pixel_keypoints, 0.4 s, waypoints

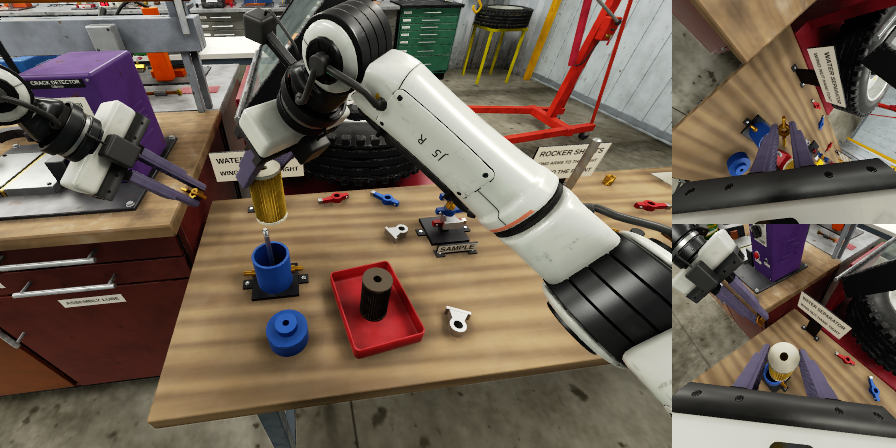R -117 -84 473, -49 26 83, 68 -48 55, 53. L -253 -55 535, 45 33 83, 27 -94 22, 20. Base. Head 15 41. Camera 525, 0 -75 -66

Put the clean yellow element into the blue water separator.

R443385541400450534434424527 L288402500360444495355460504 B500500500 E499500
